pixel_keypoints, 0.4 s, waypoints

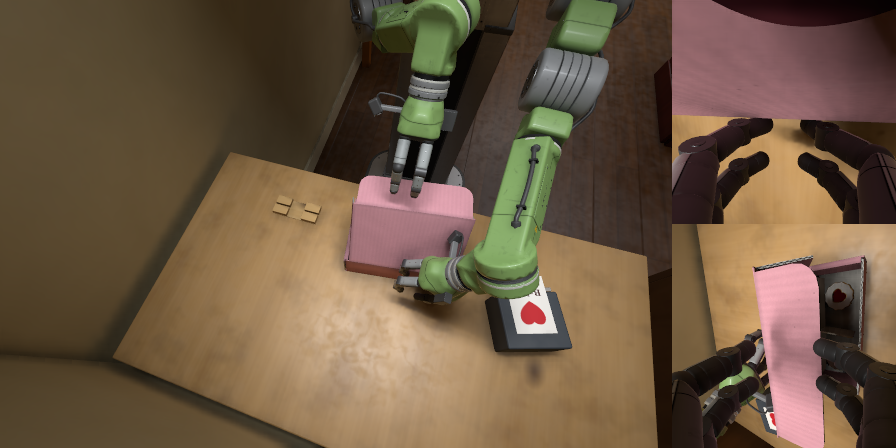R 131 -80 604, -9 82 56, 27 -53 81, 48, tips 18 -31 147, 18 33 147, -18 37 147, -18 -31 147. L 162 128 696, -32 27 91, 89 42 19, 22, tips 19 21 147, 18 -17 146, -18 -21 147, -18 21 146. Base. Camera 1561, -6 -43 -90

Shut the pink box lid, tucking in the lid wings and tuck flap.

R578361589563459586567438572t500500500i500498500m500487499r500499500 L609576507584594506564582504t500499500i500493501m500501500r500500500 B500500500
